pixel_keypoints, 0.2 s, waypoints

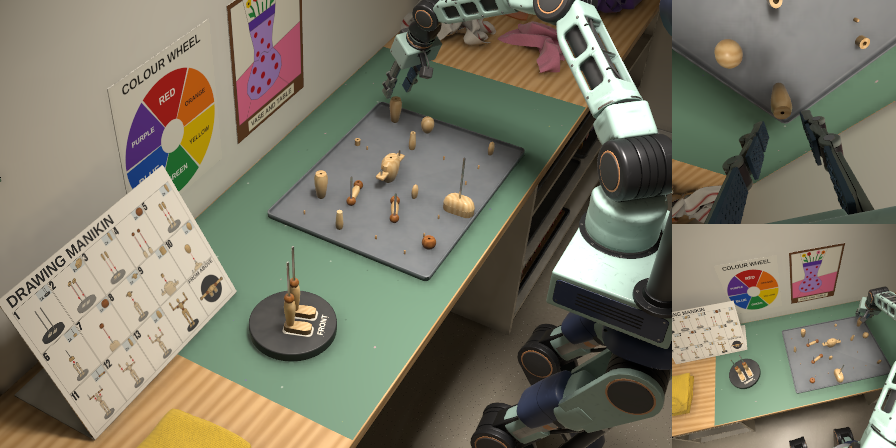R 151 -334 2262, -21 46 87, -87 32 -38, 45. Base. Camera 1339, 0 -76 -65

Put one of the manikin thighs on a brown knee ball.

R573261507571300506549311506 B500500500
